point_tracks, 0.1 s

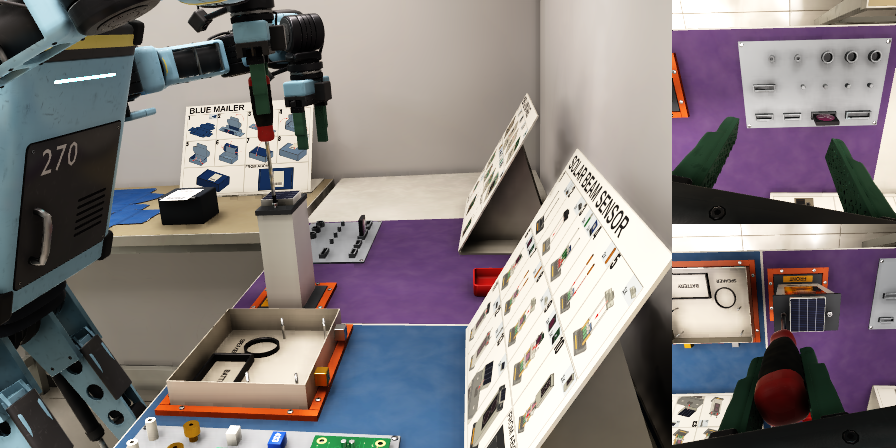R -110 -182 977, 10 95 28, -1 -28 96, 29. L -47 -171 1295, 10 95 28, 43 -30 85, 75. Base. Camera 428, -9 -96 -28
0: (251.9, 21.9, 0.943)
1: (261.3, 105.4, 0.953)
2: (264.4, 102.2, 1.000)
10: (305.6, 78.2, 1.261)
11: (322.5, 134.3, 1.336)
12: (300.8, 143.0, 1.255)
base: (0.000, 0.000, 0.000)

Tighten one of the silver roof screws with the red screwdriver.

0: (251.8, 24.1, 0.945)
1: (259.2, 106.7, 0.969)
2: (266.2, 104.9, 0.987)
10: (305.7, 78.2, 1.261)
11: (322.7, 134.3, 1.336)
12: (300.9, 143.0, 1.255)
